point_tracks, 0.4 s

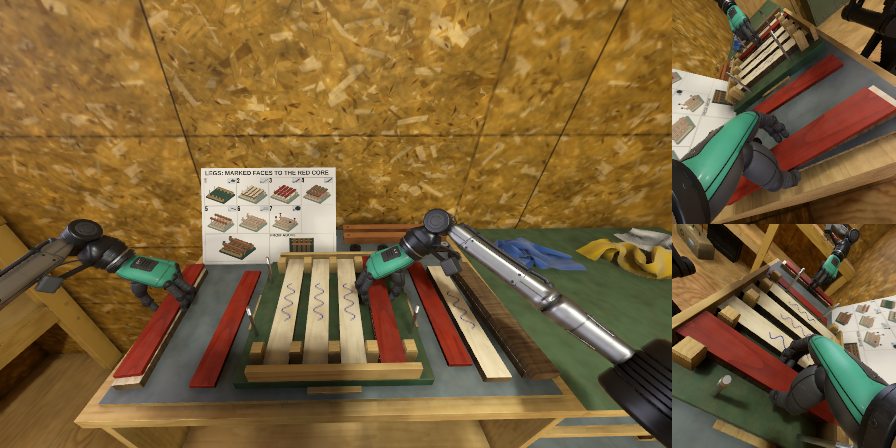R 103 173 532, -1 86 51, -100 0 -3, 42, tips 15 19 124, 23 76 125, 6 76 126, -10 43 56, -22 42 51. L -402 195 541, 0 86 52, -99 6 -10, 54, tips 15 -12 125, 23 -81 126, 7 -81 125, -10 -40 67, -22 -39 60. Base. Head 0 26. Camera 871, 0 -85 -52
0: (384.7, 256.3, 0.471)
1: (391.4, 295.6, 0.533)
2: (365.5, 296.0, 0.531)
3: (0.015, 0.019, 0.124)
4: (0.023, 0.076, 0.125)
5: (0.006, 0.076, 0.126)
6: (-0.010, 0.043, 0.056)
7: (-0.022, 0.042, 0.051)
10: (146.9, 266.2, 0.479)
11: (152.1, 305.4, 0.537)
12: (184.7, 302.3, 0.544)
13: (0.015, -0.012, 0.125)
14: (0.023, -0.081, 0.126)
15: (0.007, -0.081, 0.125)
16: (-0.010, -0.040, 0.067)
17: (-0.022, -0.039, 0.060)
base: (0.000, 0.000, 0.000)
head: (0.000, 0.452)

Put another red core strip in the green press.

0: (384.9, 256.4, 0.470)
1: (392.5, 295.7, 0.533)
2: (364.5, 296.1, 0.531)
3: (0.015, 0.016, 0.124)
4: (0.023, 0.079, 0.125)
5: (0.006, 0.079, 0.126)
6: (-0.010, 0.044, 0.056)
7: (-0.021, 0.041, 0.051)
10: (146.9, 266.2, 0.478)
11: (157.2, 304.9, 0.538)
12: (179.7, 302.8, 0.543)
13: (0.015, -0.017, 0.125)
14: (0.023, -0.073, 0.126)
15: (0.007, -0.073, 0.125)
16: (-0.010, -0.040, 0.066)
17: (-0.021, -0.039, 0.059)
